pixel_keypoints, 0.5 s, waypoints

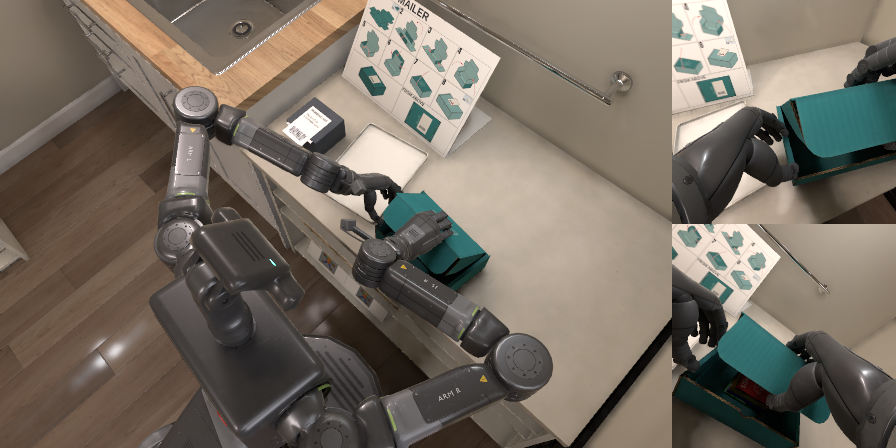R 193 27 1148, 33 21 92, 66 -75 -6, 71, tips 15 6 125, 21 93 126, 4 91 125, -13 90 121, -27 90 109. L 127 -28 1252, 39 74 55, -74 61 -29, 45, tips 15 -17 124, 21 -77 125, 4 -77 125, -13 -78 122, -27 -79 110. Base. Camera 1979, -9 -45 -89

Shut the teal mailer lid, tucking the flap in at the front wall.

R570512512577535512595501505t501517500i500488501m500491500r500495500l500498501 L534425506543495506560472505t492500500i500499501r500500500l500500500 B500500500
